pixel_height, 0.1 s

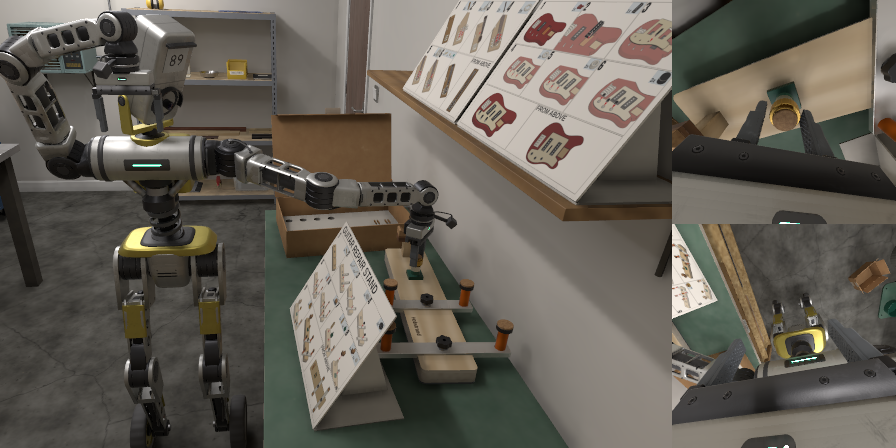R -453 271 1072, 0 100 0, -99 0 -13, 110. L 264 681 1235, 0 100 0, -49 0 -87, 45. Base. Camera 783, 2 42 91, 100 -4 0

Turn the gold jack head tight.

R131125512 L416258101500448500500 B500500500
